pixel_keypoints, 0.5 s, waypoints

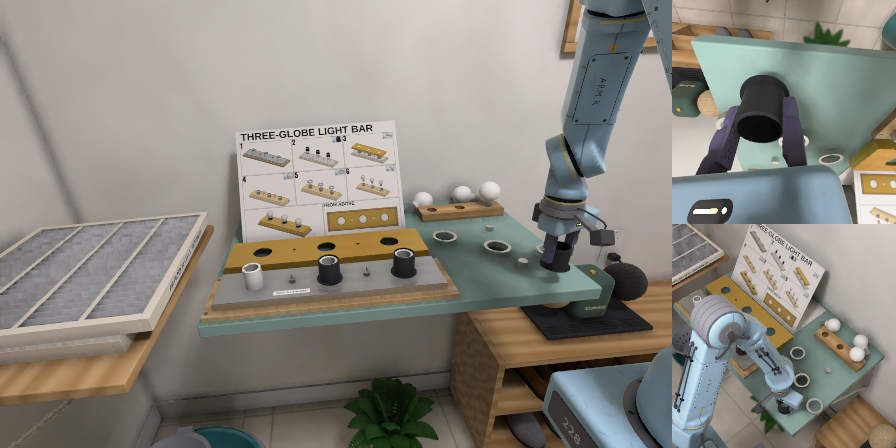R 408 59 668, 5 90 44, -93 21 -31, 41. Camera 432, -6 -90 -43

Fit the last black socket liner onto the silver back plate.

R620432474625519473603528477
